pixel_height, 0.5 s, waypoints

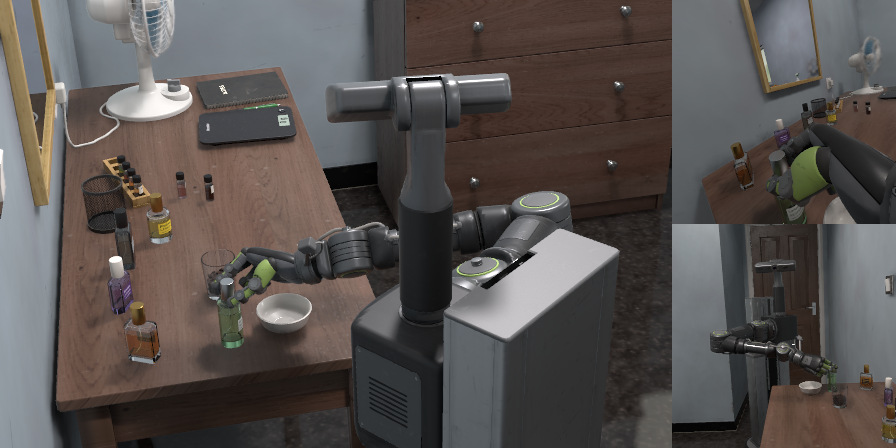R -216 990 1531, -75 52 -41, -55 -14 82, 28, tips 18 27 114, 25 70 114, 7 72 115, -12 46 57, -26 44 52. Camera 1089, -2 49 87, 100 4 0

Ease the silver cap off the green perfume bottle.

R229288104500500500501t499500499i500501500m500500500r500500500l500500501
